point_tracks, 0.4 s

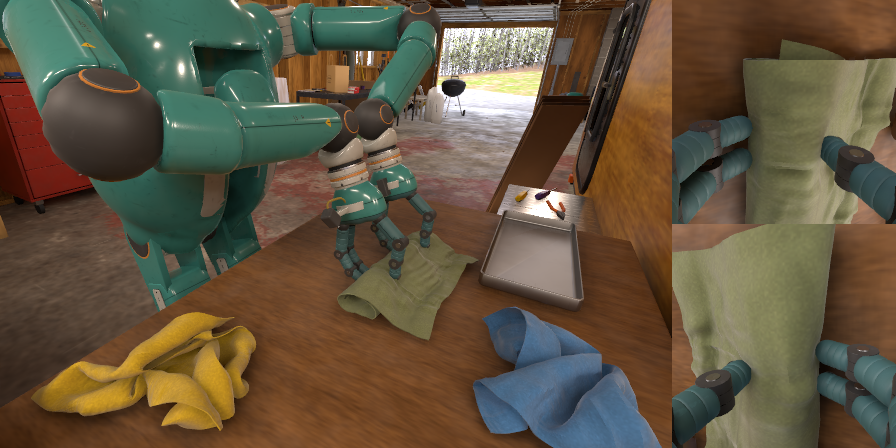R 67 76 582, 30 93 20, -80 13 59, 41, tips 0 -29 145, 12 28 147, -12 28 146. L 138 33 683, 31 93 18, 79 -15 -59, 42, tips 0 31 146, 12 -28 147, -12 -28 146. Base. Camera 1138, 3 -91 -41
0: (355.2, 199.8, 0.559)
1: (393.5, 268.9, 0.564)
2: (361.0, 271.1, 0.600)
3: (0.000, -0.029, 0.145)
4: (0.012, 0.028, 0.147)
5: (-0.012, 0.028, 0.146)
10: (390.0, 180.1, 0.661)
11: (423.1, 238.6, 0.665)
12: (393.1, 242.5, 0.701)
13: (0.000, 0.031, 0.146)
14: (0.012, -0.028, 0.147)
15: (-0.012, -0.028, 0.146)
base: (0.000, 0.000, 0.000)

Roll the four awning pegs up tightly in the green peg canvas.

0: (373.0, 203.3, 0.544)
1: (391.6, 276.3, 0.571)
2: (367.1, 272.2, 0.594)
3: (0.000, -0.023, 0.144)
4: (0.012, 0.023, 0.146)
5: (-0.012, 0.024, 0.146)
10: (406.0, 182.2, 0.645)
11: (421.4, 245.3, 0.671)
12: (398.2, 242.8, 0.696)
13: (0.000, 0.024, 0.144)
14: (0.012, -0.023, 0.146)
15: (-0.012, -0.023, 0.146)
